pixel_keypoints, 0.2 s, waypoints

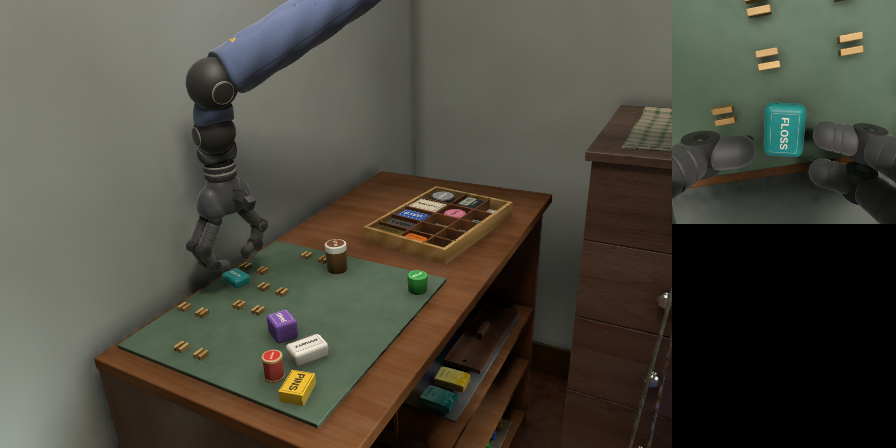R -203 73 1206, 7 91 40, -71 33 -62, 40, tips 0 -32 159, 15 30 160, -15 30 160. Camera 597, -7 -91 -40

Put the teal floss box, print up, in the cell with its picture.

R391477503412551505385569502t500500500i500500500m500500500
